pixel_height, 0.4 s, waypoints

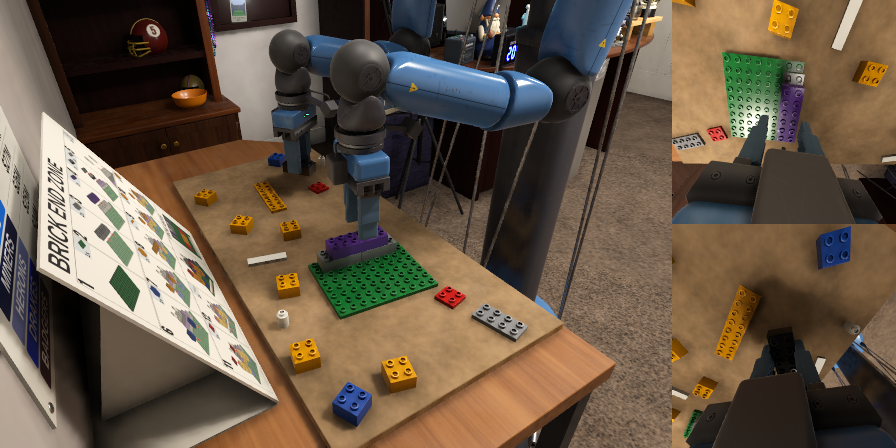R -93 382 841, -1 100 0, 42 0 91, 30. L 24 357 564, 0 100 0, -33 0 94, 43. Base. Camera 446, -2 54 84, 100 4 0

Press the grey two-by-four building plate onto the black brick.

R322177093500452499470 L404231100500546499500 B500500500
